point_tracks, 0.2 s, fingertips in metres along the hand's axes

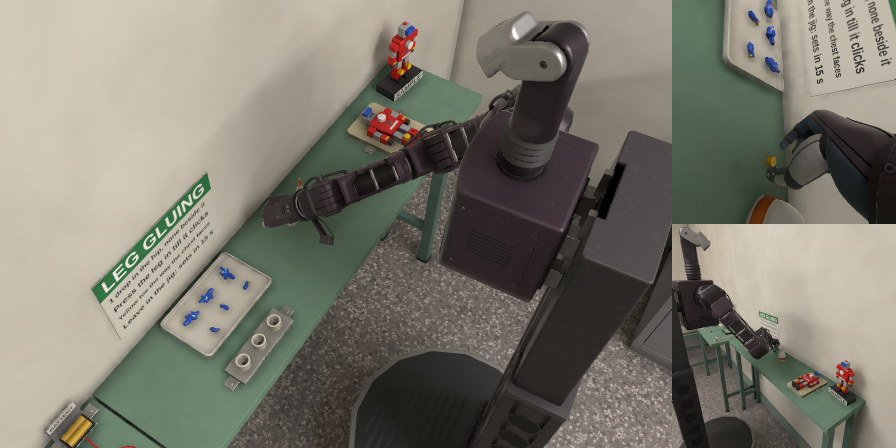R -122 -3 1465, -6 14 99, -99 12 -8, 17, tips 13 18 104, 13 60 106, 6 37 62, -9 34 55, -18 33 50. Base. Camera 1228, 0 -58 -81
0: (277.0, 213.3, 1.346)
1: (287.1, 220.8, 1.467)
2: (269.8, 222.8, 1.464)
3 thumb: (0.013, 0.018, 0.104)
4 index: (0.013, 0.060, 0.106)
5 middle: (0.006, 0.037, 0.062)
6 ring: (-0.009, 0.034, 0.055)
7 little: (-0.018, 0.033, 0.050)
base: (0.000, 0.000, 0.000)

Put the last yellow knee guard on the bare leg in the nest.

0: (273.6, 209.6, 1.358)
1: (283.9, 217.4, 1.478)
2: (266.6, 219.4, 1.476)
3 thumb: (0.013, 0.019, 0.104)
4 index: (0.013, 0.060, 0.105)
